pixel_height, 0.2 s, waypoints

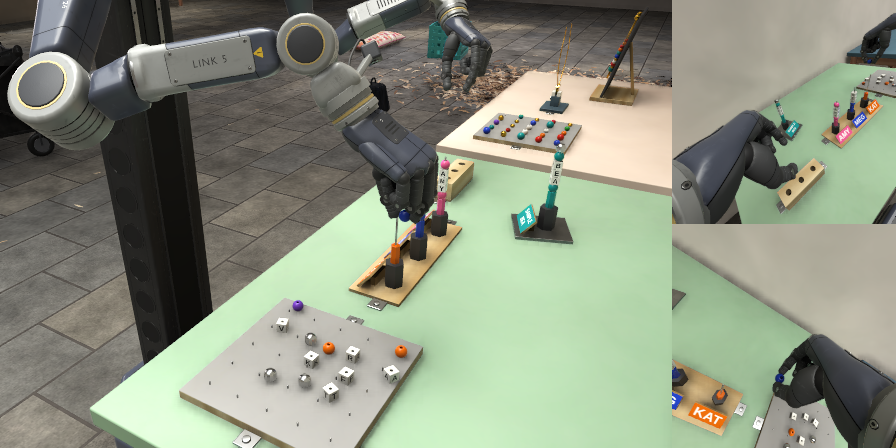R 90 326 654, 7 99 12, 86 0 -50, 5, tips 15 32 124, 16 60 125, 6 44 73, -10 41 65, -22 39 58. L 241 282 1130, -21 91 -36, -63 15 76, 18, tips 15 -23 124, 15 -71 126, 6 -43 74, -10 -40 66, -21 -39 59. Base. Camera 487, 0 47 88, 100 0 0

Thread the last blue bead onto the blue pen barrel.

R412187171500500500498t500501500i500499500m500499500r500500500l500500500 L457083205500500500499t500500500i500501499m500500500r500500500l500500500 B500500500
